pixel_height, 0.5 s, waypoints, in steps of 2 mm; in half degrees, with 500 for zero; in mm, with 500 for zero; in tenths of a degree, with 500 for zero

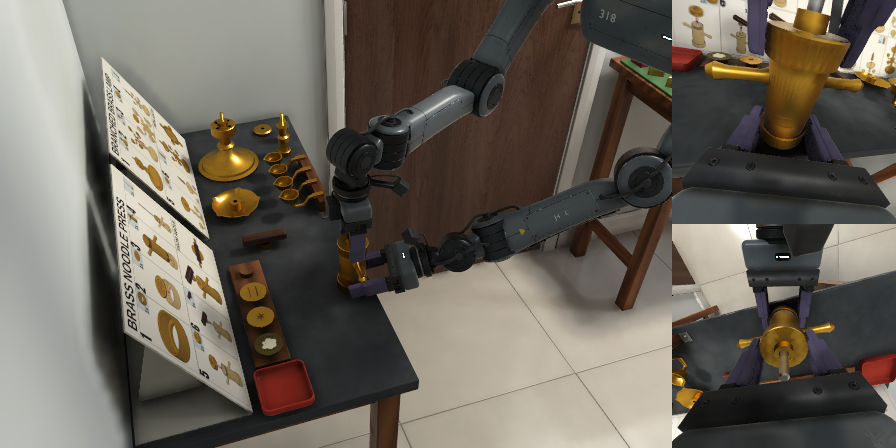R 13 840 937, -1 100 0, 24 0 -97, 59. L 17 931 938, -96 26 -7, -7 -1 100, 59. Base. Camera 1750, -1 64 76, 100 2 0

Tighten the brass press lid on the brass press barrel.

R351243454500632500490 L353277410499500500490
